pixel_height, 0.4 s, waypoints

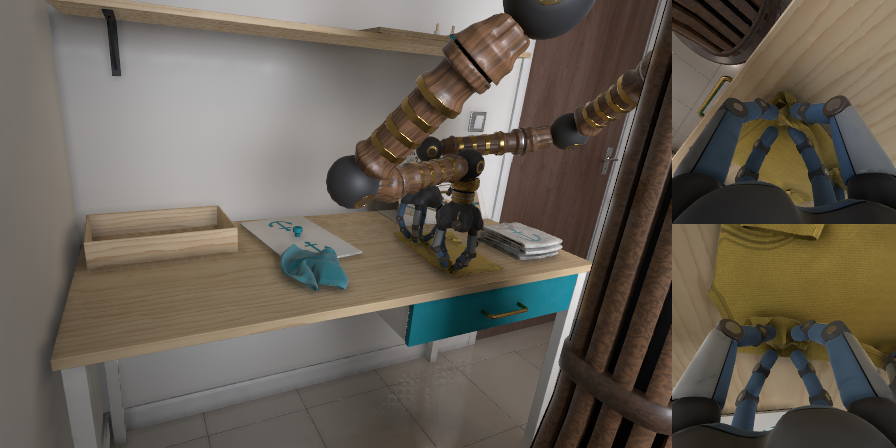R 302 463 1311, 0 100 0, -35 0 -94, 38, tips 0 -29 178, 28 0 178, 0 28 178, -28 0 179. L 366 466 1111, 0 100 0, -91 1 -42, 32, tips 0 26 177, 23 0 176, 0 -26 176, -23 0 176. Base. Camera 498, 2 32 95, 100 -7 0

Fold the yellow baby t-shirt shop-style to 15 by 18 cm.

R417233037500500500501t500499500i501500501m500501500r499500501 L451260032500500500490t500497500i495500499m500504499r505500499 B500500500
